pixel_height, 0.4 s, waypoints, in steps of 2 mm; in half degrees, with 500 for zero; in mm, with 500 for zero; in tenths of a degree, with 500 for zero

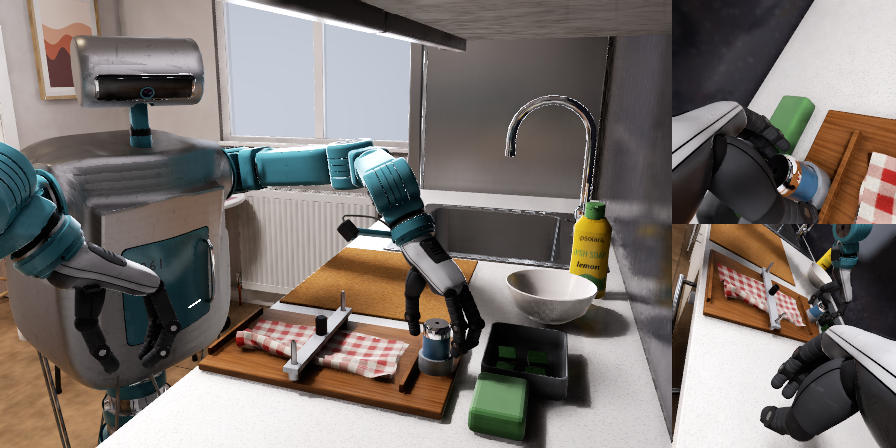R -223 286 535, 0 100 0, 85 0 52, 20, tips 15 29 124, 21 64 125, 4 64 125. L 135 349 701, 0 100 0, -64 0 77, 62, tips 14 -8 124, 21 -85 125, 4 -85 125. Base. Camera 1322, 0 26 97, 100 1 0

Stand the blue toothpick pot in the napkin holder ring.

R128355518500500500501t500501501i500500500m500501500 L431301511500500500501t500500500i500500500m500500500 B500500500
